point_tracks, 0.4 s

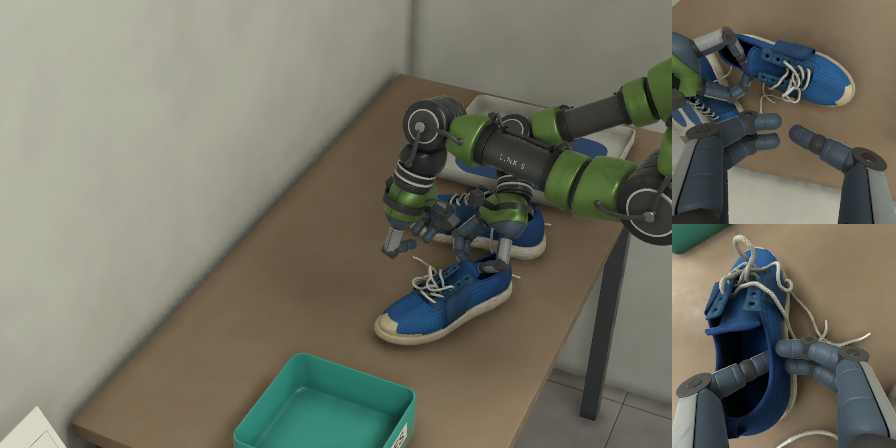R 215 77 1869, -56 81 17, -48 -49 73, 1, tips 0 -14 127, 12 1 127, -12 7 130. L 127 28 1752, 15 56 81, -68 66 -33, 8, tips 0 14 130, 12 -11 131, -12 -11 131. Base. Camera 1213, -1 -81 -59
0: (506.0, 210.6, 1.848)
1: (467.4, 272.3, 1.861)
2: (460.2, 265.7, 1.876)
3: (0.000, -0.014, 0.127)
4: (0.012, 0.001, 0.127)
5: (-0.012, 0.007, 0.130)
10: (408.9, 196.5, 1.655)
11: (410.5, 246.8, 1.748)
12: (422.0, 235.1, 1.757)
13: (0.000, 0.014, 0.130)
14: (0.012, -0.011, 0.131)
15: (-0.012, -0.011, 0.131)
base: (0.000, 0.000, 0.000)

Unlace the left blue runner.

0: (508.2, 216.7, 1.851)
1: (467.6, 276.7, 1.866)
2: (460.9, 270.2, 1.880)
3: (0.000, 0.000, 0.118)
4: (0.012, -0.005, 0.124)
5: (-0.012, -0.004, 0.123)
10: (407.7, 216.0, 1.674)
11: (419.0, 270.3, 1.760)
12: (444.6, 247.9, 1.766)
13: (0.000, 0.026, 0.130)
14: (0.012, -0.025, 0.131)
15: (-0.012, -0.025, 0.130)
